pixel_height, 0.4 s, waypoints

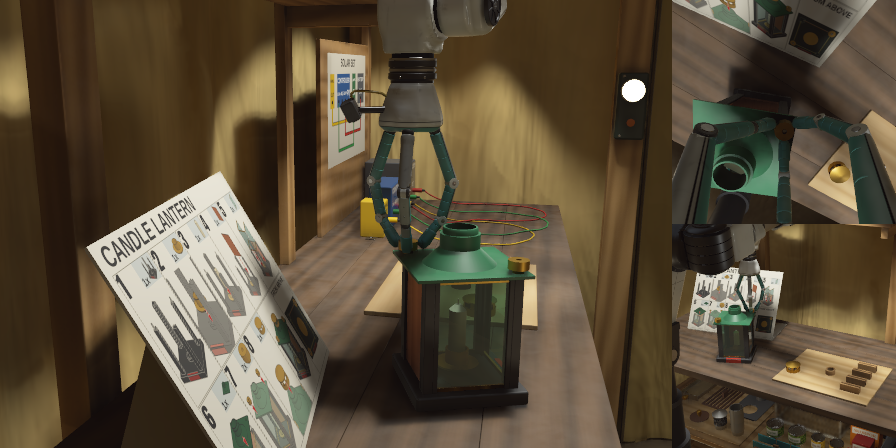R 94 219 884, 0 100 0, 22 0 98, 25, tips 0 -19 199, 17 9 199, -17 10 199. Camera 402, 0 22 98, 100 0 0

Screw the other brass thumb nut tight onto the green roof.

R408237186500399500504t500498500i501501500m499500500
